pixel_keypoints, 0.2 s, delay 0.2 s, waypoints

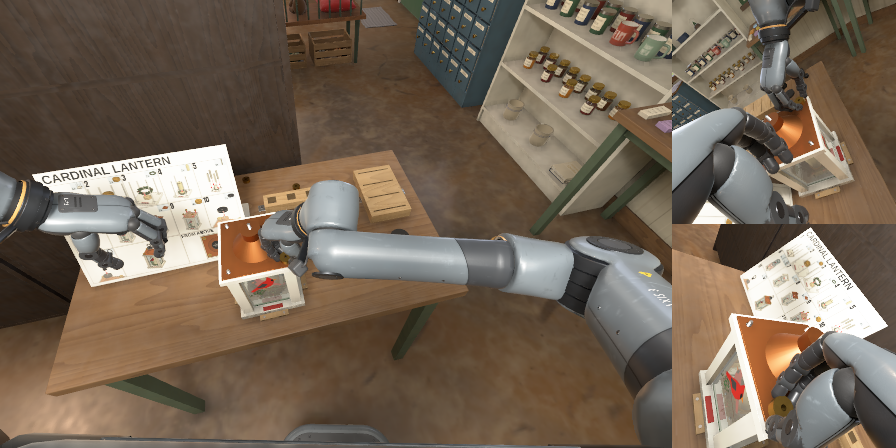R -102 66 623, 0 61 79, -85 -41 32, 16, tips 17 30 123, 25 62 124, 6 62 124, -13 40 60. L -324 49 504, -1 61 79, -87 38 -30, 45, tips 17 -16 123, 26 -77 125, 6 -77 125, -13 -40 66. Base. Head 1 53. Camera 1599, 0 -61 -80

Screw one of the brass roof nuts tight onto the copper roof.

R439492503451552504447540503t501512497i499492497m500494497r500501497 L255471501t500500500i501500500m500500500r500500500 B500500500
